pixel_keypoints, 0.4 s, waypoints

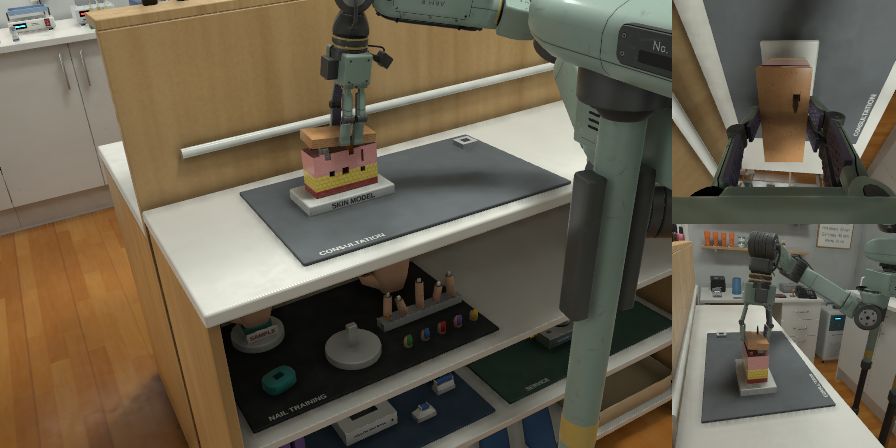R 13 -176 1183, -7 87 48, 42 46 -78, 56. Base. Camera 525, -8 -89 -45

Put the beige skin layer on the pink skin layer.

R501268506498356502513371505 B500500500
